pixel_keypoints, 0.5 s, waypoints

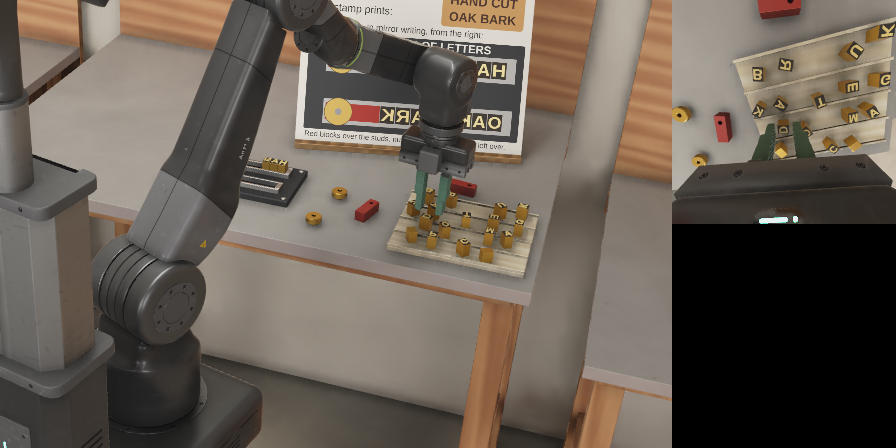R 153 -33 1818, -7 86 51, 91 27 -31, 24. Camera 1800, 7 -85 -52

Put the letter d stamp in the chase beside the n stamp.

R601371500579464500604475500
